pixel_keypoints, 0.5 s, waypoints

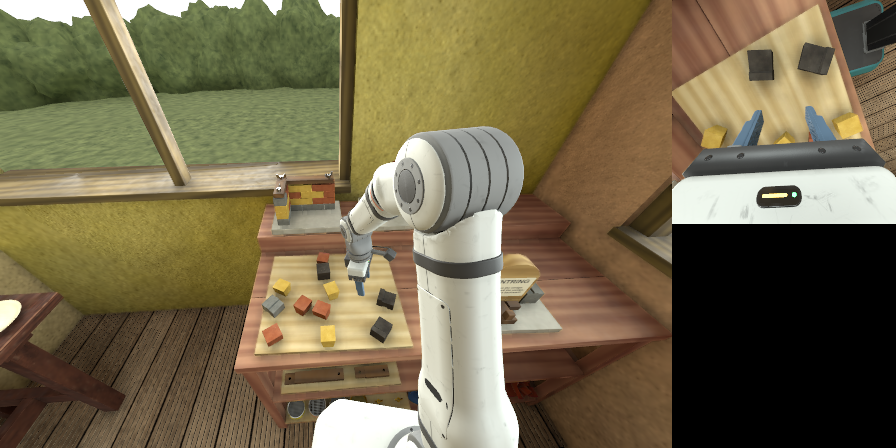R 87 184 738, 16 79 59, -32 60 -73, 61. Base. Head 8 39. Camera 753, 0 -77 -63

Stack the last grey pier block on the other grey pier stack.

R453554511469583501453611508 B500500500
